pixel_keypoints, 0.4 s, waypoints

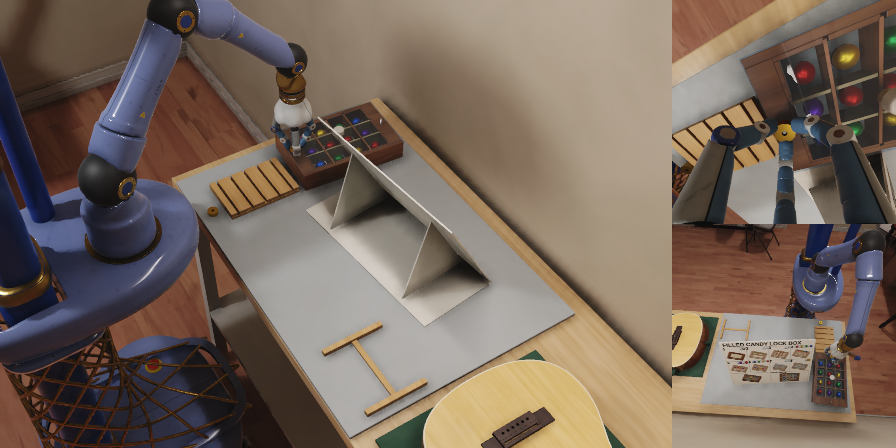R -99 -187 2025, 0 68 74, 92 29 -27, 18, tips 0 -17 146, 16 8 146, -13 11 146. Base. Camera 1441, 0 -68 -73

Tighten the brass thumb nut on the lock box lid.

R456323500455378500462385500t500522488i472486482m522480482 B500500500
